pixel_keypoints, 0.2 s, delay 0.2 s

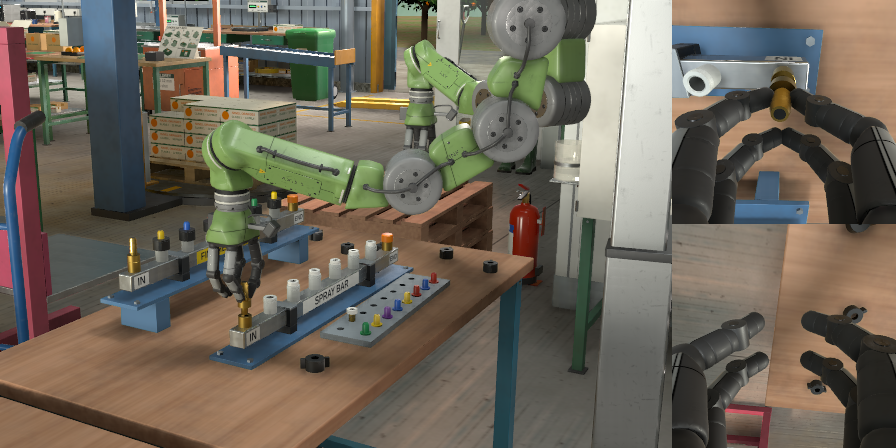R 208 -154 2267, 0 97 26, -35 24 -91, 28, tips 18 -22 147, 18 21 147, -18 21 147, -18 -21 147. L -175 117 1581, 0 97 26, -50 22 -84, 9, tips 18 10 146, 18 -15 146, -18 -7 146, -18 4 146. Base. Camera 633, 0 -97 -26

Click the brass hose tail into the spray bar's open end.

R583335500585404502580409499t500500500i500500500m500500500r500500500 L397508501396609504403605499t500490496i500516493m500515492r500484491 B500500500
